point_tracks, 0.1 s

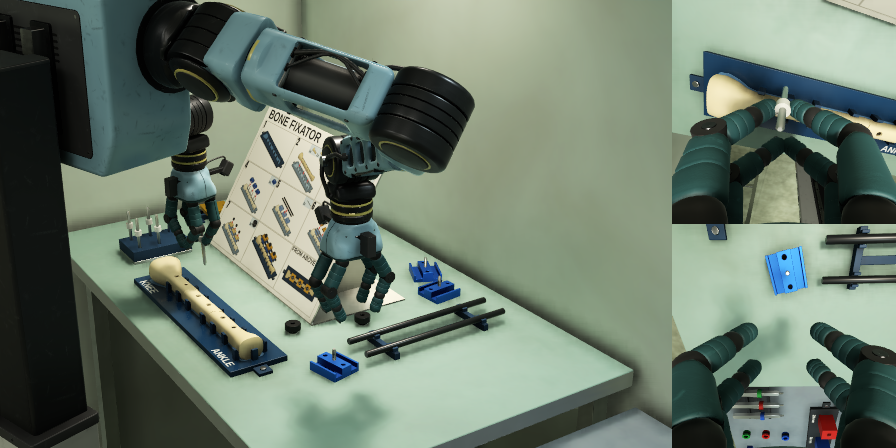R 22 115 1472, 0 93 37, 85 -20 48, 43, tips 19 -29 131, 19 30 132, -19 29 131, -19 -29 131. L -248 26 1767, 0 93 38, 71 26 -65, 7, tips 18 11 130, 19 -13 131, -19 -6 128, -19 6 128. Base. Camera 795, 0 -93 -37
0: (350.6, 225.3, 1.427)
1: (331.9, 307.3, 1.457)
2: (368.5, 297.1, 1.487)
3: (0.019, -0.029, 0.131)
4: (0.019, 0.030, 0.132)
5: (-0.019, 0.029, 0.131)
6: (-0.019, -0.029, 0.131)
10: (188.9, 172.9, 1.722)
11: (197.5, 240.3, 1.758)
12: (187.9, 236.0, 1.776)
13: (0.018, 0.011, 0.130)
14: (0.019, -0.013, 0.131)
15: (-0.019, -0.006, 0.128)
16: (-0.019, 0.006, 0.128)
base: (0.000, 0.000, 0.000)

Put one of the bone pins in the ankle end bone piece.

0: (350.6, 225.5, 1.427)
1: (332.0, 307.4, 1.456)
2: (368.5, 297.2, 1.487)
10: (197.4, 186.3, 1.657)
11: (203.4, 255.8, 1.694)
12: (198.9, 251.6, 1.710)
13: (0.018, -0.002, 0.125)
14: (0.019, 0.007, 0.121)
15: (-0.019, 0.005, 0.123)
16: (-0.019, -0.005, 0.123)
